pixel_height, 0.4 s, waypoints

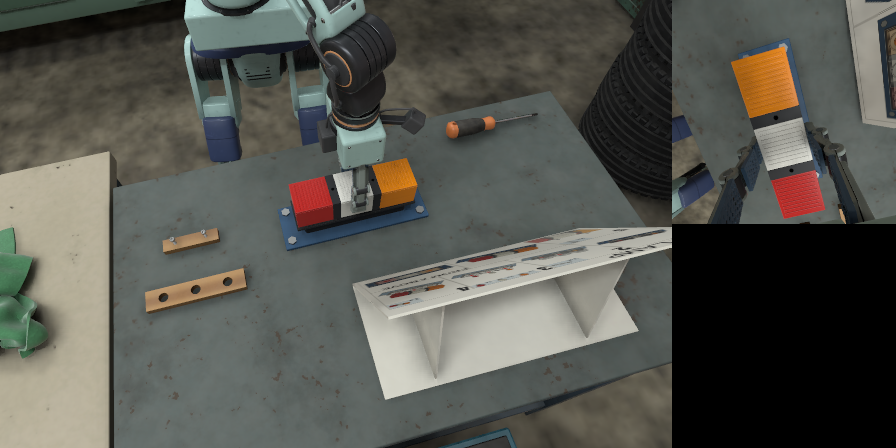R 6 623 437, -2 100 5, 25 5 -97, 57. Camera 720, -3 86 50, 100 4 0

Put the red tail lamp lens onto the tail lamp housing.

R351184095498500498490
